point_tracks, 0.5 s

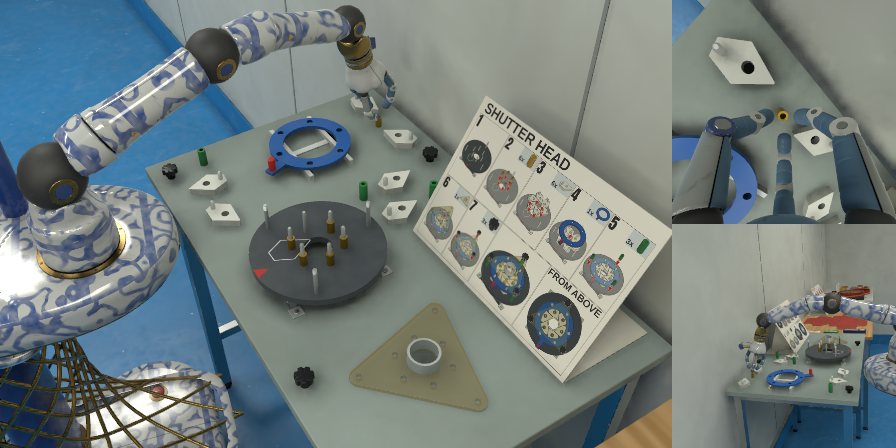R 93 -268 1642, 28 54 79, 73 42 -54, 27, tips 0 -22 147, 19 11 147, -19 11 146. Base. Camera 994, -4 -72 -69
0: (362.4, 69.4, 1.547)
1: (367.6, 103.0, 1.655)
2: (383.2, 109.9, 1.629)
3: (0.000, -0.022, 0.147)
4: (0.019, 0.011, 0.147)
5: (-0.019, 0.011, 0.146)
base: (0.000, 0.000, 0.000)

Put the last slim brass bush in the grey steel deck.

0: (364.5, 81.7, 1.570)
1: (371.3, 114.8, 1.675)
2: (383.2, 120.2, 1.656)
3: (0.000, -0.017, 0.147)
4: (0.013, 0.008, 0.147)
5: (-0.015, 0.008, 0.146)
